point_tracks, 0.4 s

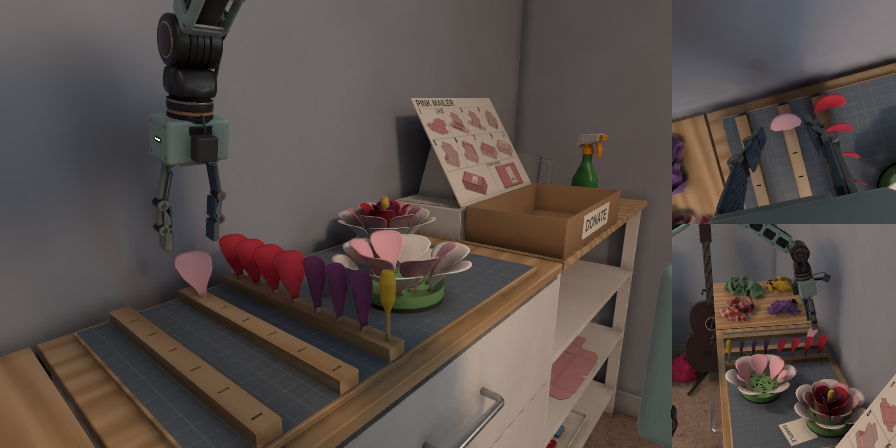R -231 13 690, -13 91 39, 70 -20 69, 66. Base. Camera 1108, -3 -97 -25
0: (189.2, 157.7, 0.643)
1: (163.1, 237.0, 0.661)
2: (213.5, 225.6, 0.720)
base: (0.000, 0.000, 0.000)

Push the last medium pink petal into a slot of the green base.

0: (190.2, 174.5, 0.654)
1: (161.2, 252.8, 0.669)
2: (216.6, 239.0, 0.734)
